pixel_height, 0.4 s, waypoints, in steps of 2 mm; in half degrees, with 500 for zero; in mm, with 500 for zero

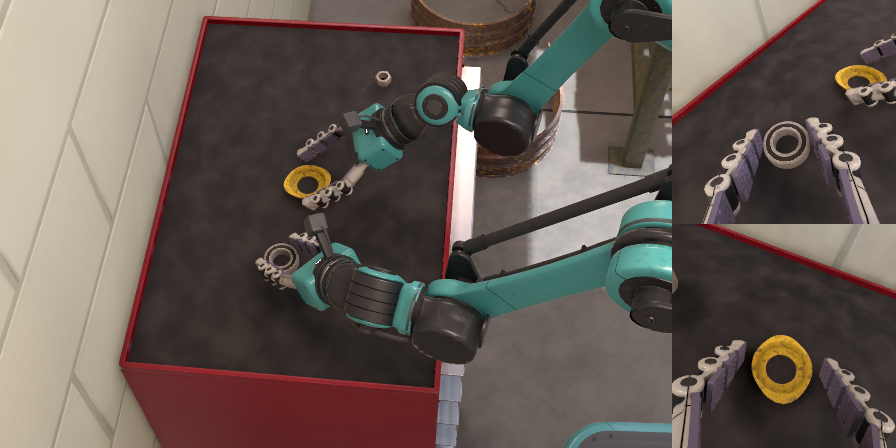R -112 1372 961, -79 61 -8, -10 0 99, 81. L -146 1332 795, -52 60 61, 76 0 65, 49. Camera 2356, -4 84 54, 100 5 0

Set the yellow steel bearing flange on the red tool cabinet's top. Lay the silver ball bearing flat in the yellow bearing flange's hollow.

R307164505500500500500 L284249512500500500490
